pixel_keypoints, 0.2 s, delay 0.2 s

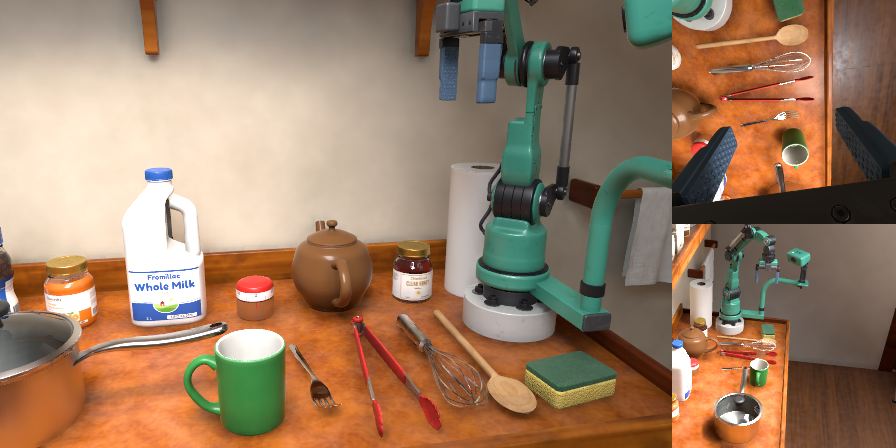R 143 -147 619, 0 97 25, 27 24 -93, 76. Camera 395, 0 -96 -26

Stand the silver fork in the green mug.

R561245584534399542580406599
